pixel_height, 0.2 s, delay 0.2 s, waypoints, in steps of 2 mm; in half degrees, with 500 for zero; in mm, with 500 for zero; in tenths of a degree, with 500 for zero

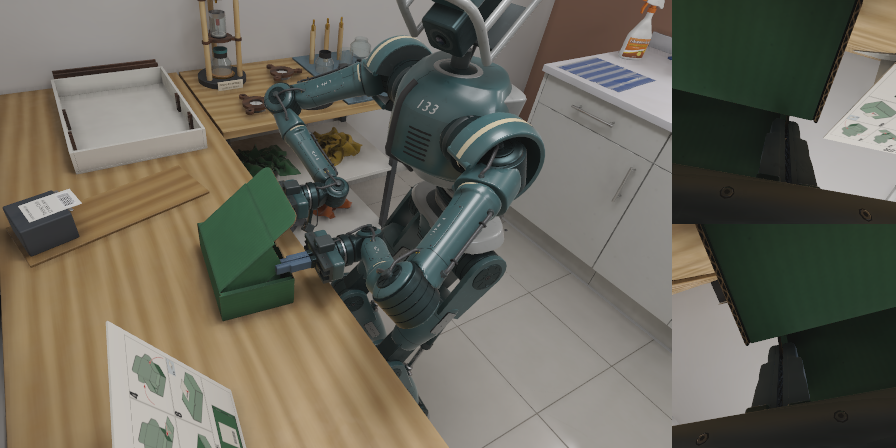R -147 684 877, -93 1 -36, 36 -5 -93, 2. L -65 686 685, -91 0 -41, 41 3 -91, 2. Base. Camera 1614, 5 64 77, 100 -7 0

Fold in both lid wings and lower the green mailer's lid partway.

R251205465500501500498 L279266464500500501540 B500500500
